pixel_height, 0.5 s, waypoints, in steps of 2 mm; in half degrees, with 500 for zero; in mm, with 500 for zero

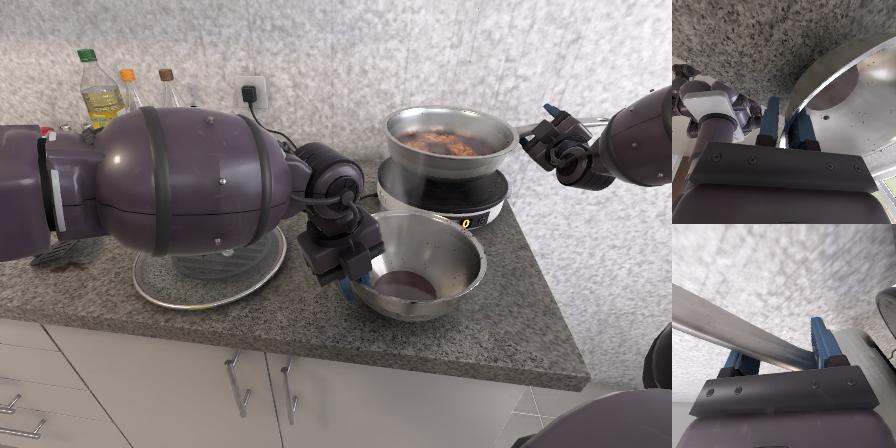R 419 260 719, -4 -7 100, -59 81 3, 62. L 22 354 357, 21 97 8, 86 -22 45, 15. Camera 1342, 0 58 82, 100 0 0

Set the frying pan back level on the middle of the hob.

R537125542500500500491 L351283493500500499485
